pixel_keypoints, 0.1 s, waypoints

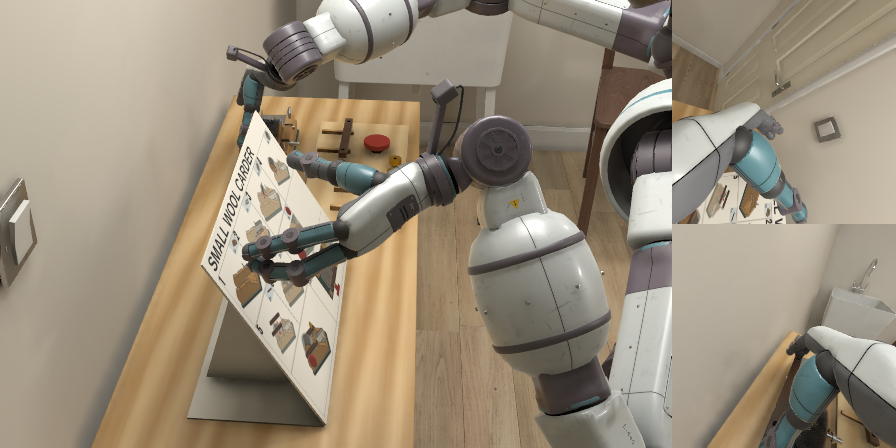R -180 -203 1800, -36 76 54, -4 -59 80, 119, tips 22 -27 145, 30 137 150, 6 142 149. L -65 -20 1065, -92 -8 39, 30 -79 54, 119, tips 21 13 152, 30 -130 154, 6 -130 154. Base. Camera 923, 0 -83 -55

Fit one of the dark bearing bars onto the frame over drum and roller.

R427271503406375502409323502t499500500i500499500m500495501 L540484500 B500500500
